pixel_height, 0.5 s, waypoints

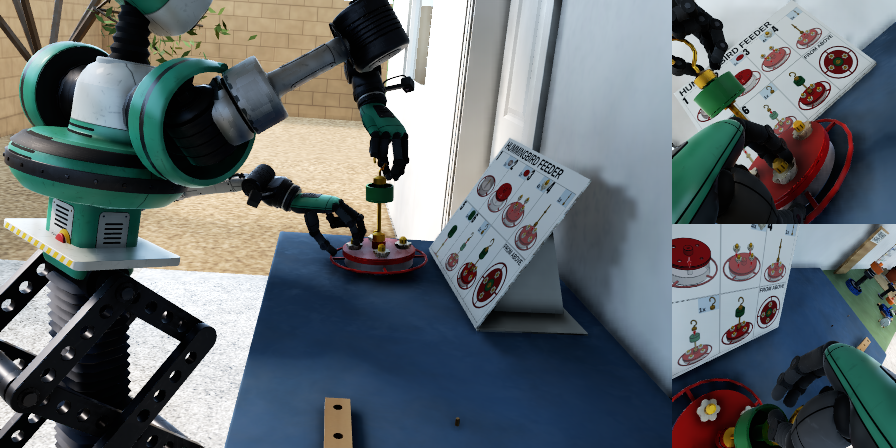R 122 265 1317, 1 100 -2, 46 -3 -89, 10, tips 18 38 120, 23 62 124, 6 63 123, -10 40 64, -21 39 58. L 42 422 1326, 52 84 -14, -81 54 22, 44, tips 15 -23 123, 24 -80 125, 5 -83 125, -10 -41 59, -21 -40 54. Base. Camera 463, 2 27 96, 100 -7 0

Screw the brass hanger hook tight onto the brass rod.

R387173197500424499532t495473506i501507502m500507503r500500501l500500501 L341249031500500504481t500498500i500507500m501508500r500500501l500500500 B500500500
